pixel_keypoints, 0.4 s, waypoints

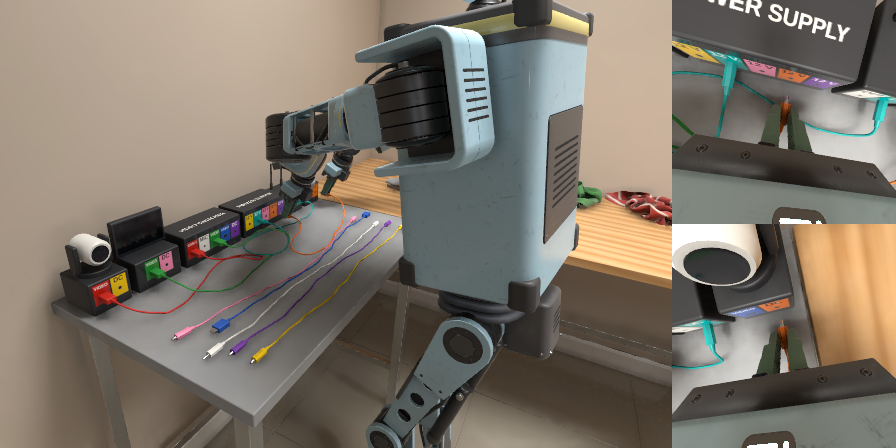R -36 -119 1464, -41 73 55, 50 -32 80, 11. L -152 -35 1264, -39 74 55, 49 -33 81, 11. Base. Camera 1320, 4 -92 -39

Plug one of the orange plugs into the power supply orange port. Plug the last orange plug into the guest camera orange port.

R502408501487450504489448498 L462436502450479498446483505 B500500500
